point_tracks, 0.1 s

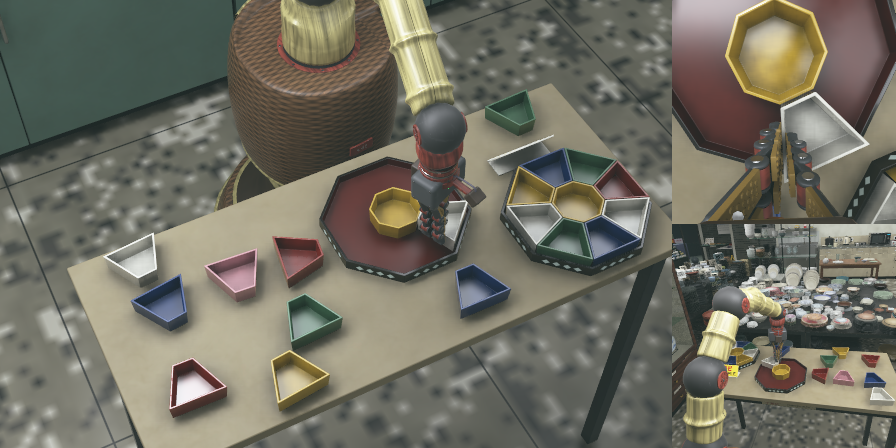R 180 9 2009, 5 58 81, 65 -64 42, 3. Camera 2439, -1 -62 -79
0: (437.0, 187.6, 1.912)
1: (431.6, 232.4, 2.004)
2: (439.4, 224.2, 2.014)

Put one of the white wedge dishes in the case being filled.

0: (436.3, 189.3, 1.915)
1: (431.5, 233.4, 2.008)
2: (438.3, 226.3, 2.017)
